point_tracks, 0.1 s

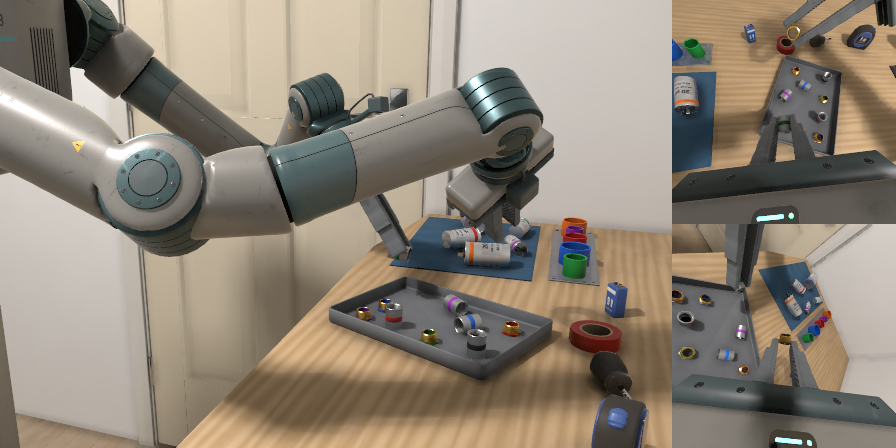R 223 0 876, 24 43 87, 74 -66 12, 21. L 94 33 972, 48 86 -14, -35 4 -94, 22. Camera 376, 0 -96 -27
0: (499.3, 179.7, 0.772)
1: (490.5, 233.2, 0.874)
2: (512.3, 212.8, 0.879)
10: (359.0, 176.4, 0.989)
11: (394.6, 246.5, 0.952)
12: (401.8, 244.5, 0.991)

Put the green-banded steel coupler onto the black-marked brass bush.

0: (499.5, 179.8, 0.772)
1: (496.1, 228.2, 0.875)
2: (506.9, 218.1, 0.878)
10: (376.8, 162.2, 0.997)
11: (406.5, 232.4, 0.958)
12: (409.0, 234.0, 0.977)
